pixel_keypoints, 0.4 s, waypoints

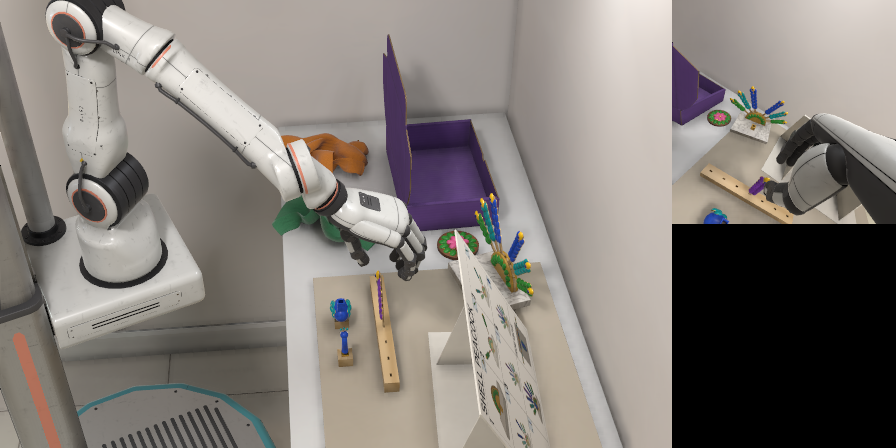R 81 62 1823, 7 70 71, 99 -11 1, 40, tips 30 37 177, 29 93 178, 6 102 178, -17 103 172, -39 106 155. Base. Camera 1440, -3 -77 -64

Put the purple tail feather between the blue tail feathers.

R541517525528587523560582523t500500499i501500499l500500500 B500500500
